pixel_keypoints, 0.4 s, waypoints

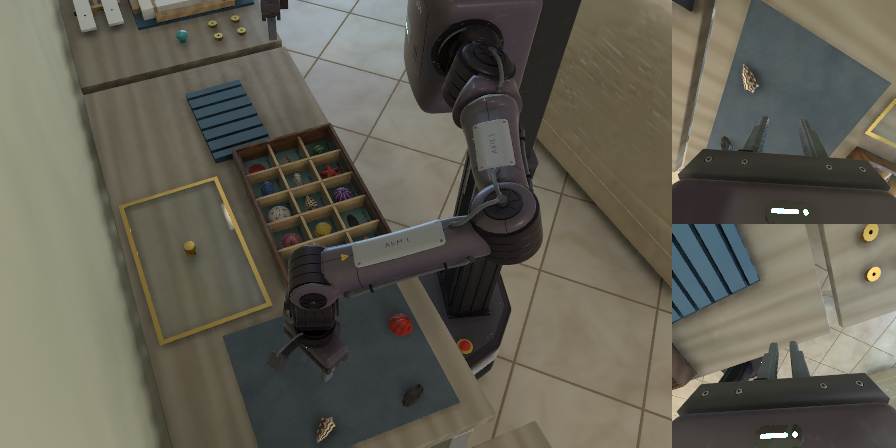R -167 -505 1753, -1 62 78, -10 -78 62, 16. L -35 253 1196, 0 62 79, -69 -57 45, 44. Base. Camera 1198, 0 -62 -79

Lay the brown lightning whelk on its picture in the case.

R433154500436220500436207500 L489727472474759471506786477 B500500500
